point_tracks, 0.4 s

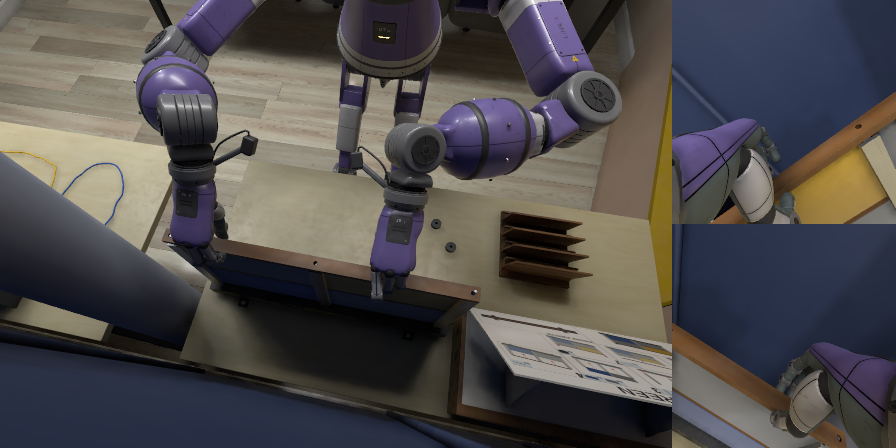R -201 34 650, 5 42 90, -21 89 -40, 19, tips 15 31 124, 24 65 125, 6 65 125, -10 38 59. L 75 91 625, 0 62 78, 20 -77 61, 27, tips 16 -18 106, 16 -76 107, 6 -44 75, -10 -40 66. Base. Camera 1657, -4 -42 -91
0: (191.0, 211.7, 0.541)
1: (222.4, 232.9, 0.658)
2: (215.0, 253.3, 0.642)
3: (0.015, 0.031, 0.124)
4: (0.024, 0.065, 0.125)
5: (0.006, 0.065, 0.125)
6: (-0.010, 0.038, 0.059)
10: (388.0, 234.4, 0.531)
11: (381.7, 265.7, 0.640)
12: (378.1, 290.0, 0.611)
13: (0.016, -0.018, 0.106)
14: (0.016, -0.076, 0.107)
15: (0.006, -0.044, 0.075)
16: (-0.010, -0.040, 0.066)
base: (0.000, 0.000, 0.000)

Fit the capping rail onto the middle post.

0: (193.7, 214.9, 0.550)
1: (222.7, 239.1, 0.664)
2: (218.4, 251.3, 0.654)
3: (0.017, 0.051, 0.117)
4: (0.023, 0.056, 0.122)
5: (0.006, 0.055, 0.121)
10: (390.4, 224.4, 0.499)
11: (383.4, 259.2, 0.608)
12: (379.6, 284.4, 0.579)
15: (0.006, -0.044, 0.074)
